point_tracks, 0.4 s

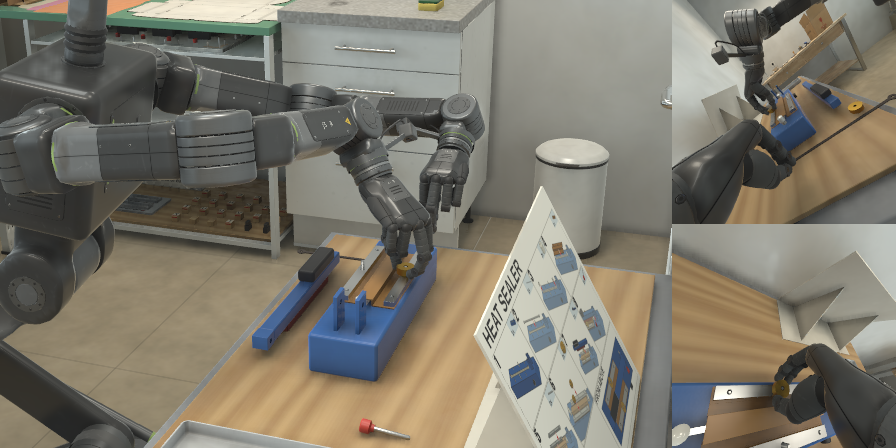R 106 61 1544, 1 92 39, 66 28 -70, 18, tips 13 30 124, 24 61 126, 6 65 126, -10 42 57, -21 41 52. L 159 1 1762, -12 99 3, 31 1 95, 0, tips 13 -42 124, 24 -47 125, 6 -53 125, -10 -42 60, -22 -41 54. Base. Camera 753, -1 -92 -39
0: (406.6, 188.7, 1.498)
1: (396.5, 259.5, 1.558)
2: (414.5, 267.5, 1.531)
3: (0.013, 0.030, 0.124)
4: (0.024, 0.061, 0.126)
5: (0.006, 0.065, 0.126)
6: (-0.010, 0.042, 0.057)
7: (-0.021, 0.041, 0.052)
10: (436.6, 154.2, 1.758)
11: (429.2, 223.8, 1.771)
12: (426.7, 223.7, 1.752)
13: (0.013, -0.042, 0.124)
14: (0.024, -0.047, 0.125)
15: (0.006, -0.053, 0.125)
16: (-0.010, -0.042, 0.060)
17: (-0.022, -0.041, 0.054)
base: (0.000, 0.000, 0.000)

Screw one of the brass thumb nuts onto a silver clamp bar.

0: (405.9, 188.4, 1.497)
1: (394.3, 258.8, 1.558)
2: (413.8, 267.6, 1.529)
3: (0.013, 0.028, 0.124)
4: (0.025, 0.062, 0.126)
5: (0.007, 0.067, 0.126)
6: (-0.009, 0.041, 0.058)
7: (-0.021, 0.040, 0.052)
10: (436.3, 154.0, 1.758)
11: (428.9, 223.7, 1.771)
12: (426.4, 223.6, 1.752)
13: (0.014, -0.046, 0.123)
14: (0.024, -0.049, 0.125)
15: (0.006, -0.052, 0.124)
16: (-0.010, -0.041, 0.059)
17: (-0.021, -0.041, 0.054)
base: (0.000, 0.000, -0.001)
